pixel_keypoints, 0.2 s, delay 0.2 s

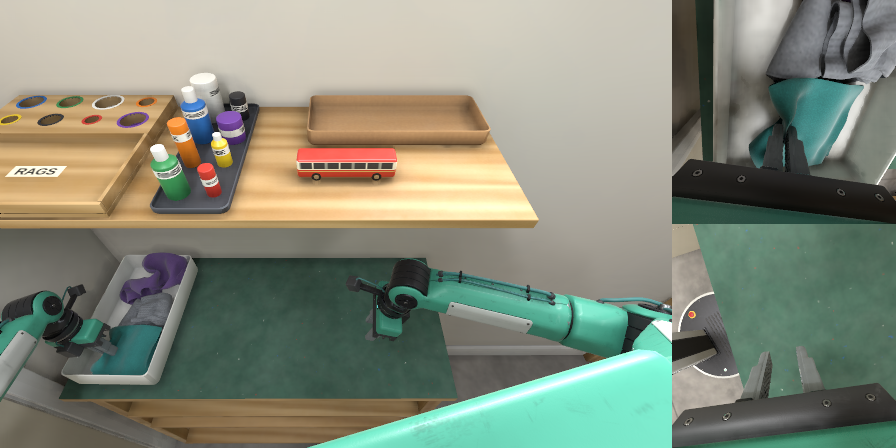R 82 241 751, -26 63 73, 9 -74 66, 31. L -564 314 803, 22 65 72, 97 -15 -16, 4. Base. Camera 1689, 0 -66 -75

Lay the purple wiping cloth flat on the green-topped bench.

R554619500534669500534638500 L234658502282686499264689505
